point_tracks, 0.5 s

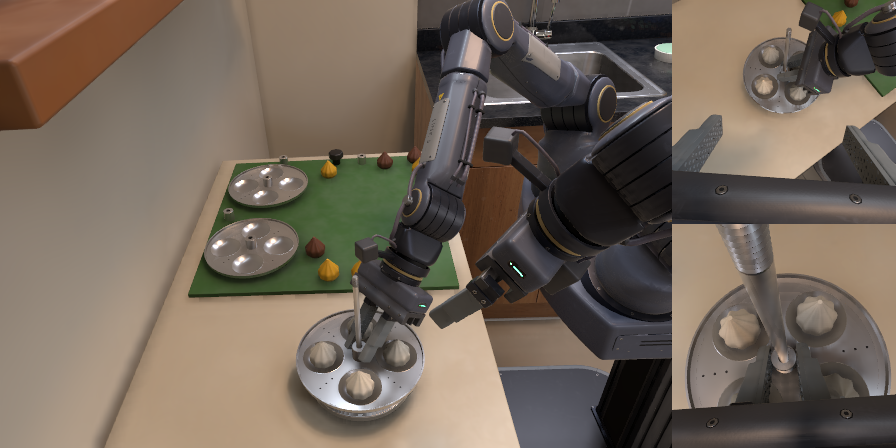R 36 181 765, -45 88 16, -61 -43 66, 21. L 145 61 547, -38 47 79, 65 -47 59, 110. Base. Camera 659, -6 -81 -58
0: (397.5, 275.6, 0.746)
1: (368.6, 354.7, 0.751)
2: (350.4, 338.1, 0.779)
10: (555.0, 228.2, 0.452)
11: (501.6, 250.3, 0.586)
12: (440.0, 317.2, 0.508)
base: (0.000, 0.000, 0.000)

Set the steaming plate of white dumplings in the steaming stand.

0: (397.2, 283.1, 0.755)
1: (371.2, 363.7, 0.756)
2: (348.1, 342.3, 0.792)
10: (555.0, 228.1, 0.452)
11: (501.7, 250.2, 0.586)
12: (440.1, 317.1, 0.509)
